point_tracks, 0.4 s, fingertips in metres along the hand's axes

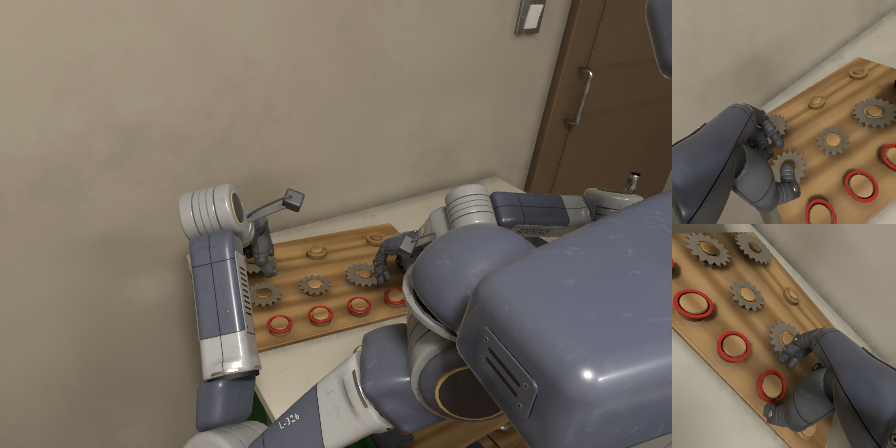R 112 115 916, -4 85 52, -61 -43 67, 52, tips 15 13 124, 23 81 125, 7 81 125, -10 40 67, -21 39 60. L -110 67 850, 26 74 62, 17 60 -78, 11, tips 17 -28 107, 18 -65 108, 6 -44 74, -10 -40 66, -21 -39 60. Base. Camera 1405, 4 -86 -51
0: (402.9, 230.2, 0.854)
1: (409.5, 295.5, 0.892)
2: (382.5, 275.3, 0.940)
3 thumb: (0.015, 0.013, 0.124)
4 index: (0.023, 0.081, 0.125)
5 middle: (0.007, 0.081, 0.125)
6 ring: (-0.010, 0.040, 0.067)
7 little: (-0.021, 0.039, 0.060)
10: (245.0, 209.4, 0.776)
11: (271.6, 268.4, 0.838)
12: (270.4, 256.3, 0.862)
13 thumb: (0.017, -0.028, 0.107)
14 index: (0.018, -0.065, 0.108)
15 middle: (0.006, -0.044, 0.074)
16 ring: (-0.010, -0.040, 0.066)
17 little: (-0.021, -0.039, 0.060)
base: (0.000, 0.000, 0.000)

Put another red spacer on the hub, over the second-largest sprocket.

0: (402.4, 235.7, 0.859)
1: (409.1, 300.3, 0.897)
2: (382.3, 280.0, 0.945)
7 little: (-0.020, 0.039, 0.059)
10: (244.8, 209.3, 0.776)
11: (271.5, 268.3, 0.838)
12: (270.2, 256.3, 0.863)
14 index: (0.018, -0.066, 0.108)
